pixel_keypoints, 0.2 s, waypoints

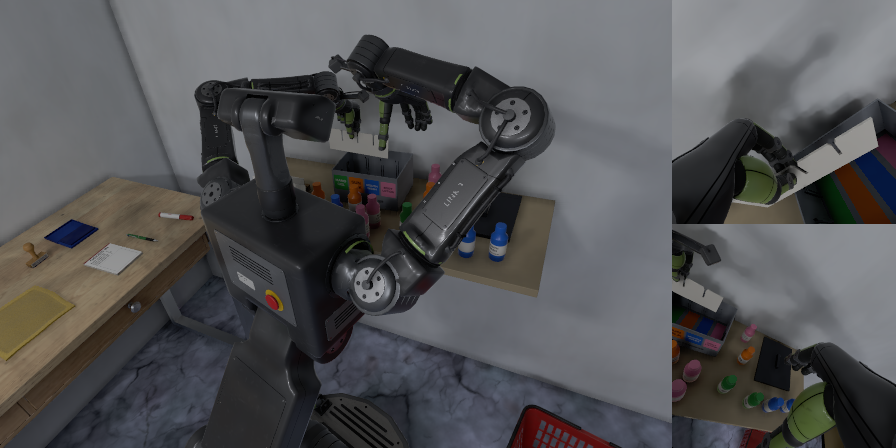R 138 -198 955, 10 79 60, 66 -51 55, 96, tips 15 -12 123, 21 106 124, 4 106 125, -13 107 122, -28 104 102. L 52 -283 1349, 12 76 64, -41 62 -66, 0, tips 15 -40 124, 24 -54 126, 6 -54 125, -10 -41 59, -22 -41 54. Base. Camera 797, -10 -79 -60

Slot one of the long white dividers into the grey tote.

R560285500 L526310495527367493531361498t500494498i500503499m500503499r500500500l500500500 B500500500
